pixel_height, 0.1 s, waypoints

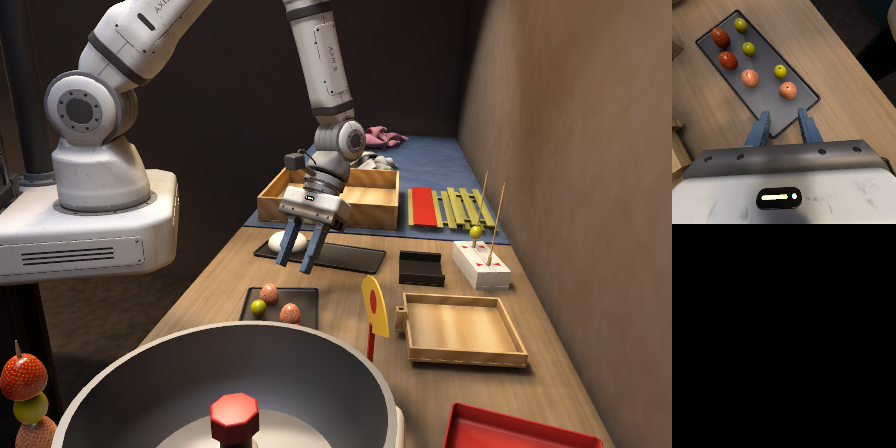R -59 351 757, -32 82 -47, -82 0 57, 40. Camera 411, 1 35 94, 100 -3 0

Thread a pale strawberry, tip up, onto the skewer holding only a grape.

R289264059499500500500
